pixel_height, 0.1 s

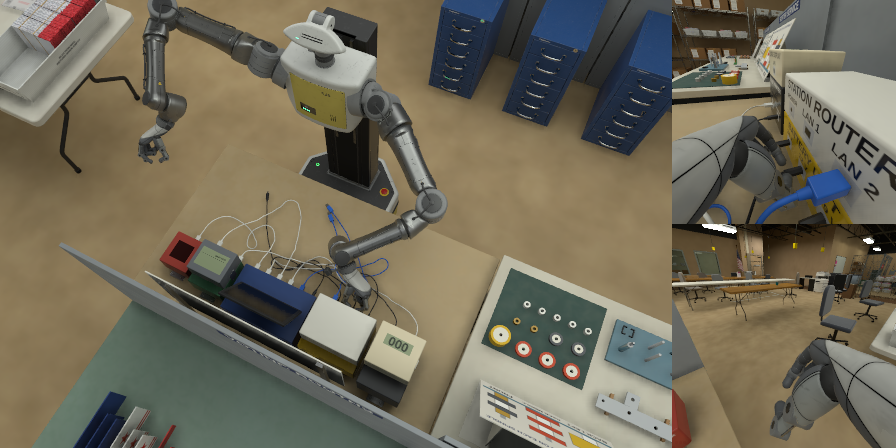R -746 1616 1031, 2 85 -53, -100 0 -5, 10, tips 17 32 122, 18 70 123, 7 47 80, -11 43 71. L -33 1794 515, -26 81 -52, -89 0 45, 5, tips 17 -36 122, 18 -67 123, 7 -49 68, -11 -46 60. Base. Camera 1838, -5 90 43, 100 5 0

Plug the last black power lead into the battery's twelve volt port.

R155161222500500500499t500500500i500500500m500500500r500500499 L357300071500505500505t499504500i499498500m500502508r500503507 B500500500
